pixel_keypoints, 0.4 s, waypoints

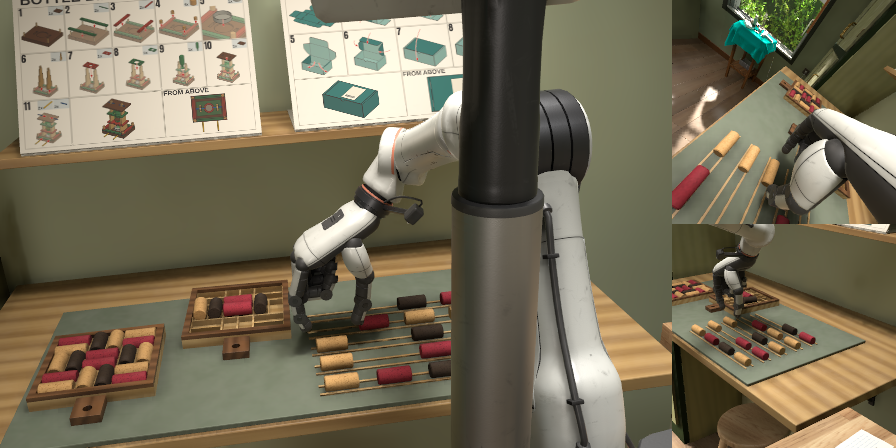R -8 154 1139, 5 93 37, -99 10 -12, 41, tips 21 24 177, 21 109 178, 9 62 105, -14 57 94, -31 56 85. Base. Camera 629, -6 -93 -36

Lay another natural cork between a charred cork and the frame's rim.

R491558507511653506480659508t500506500i500494500m500500500r500500500l500500500 B500500500
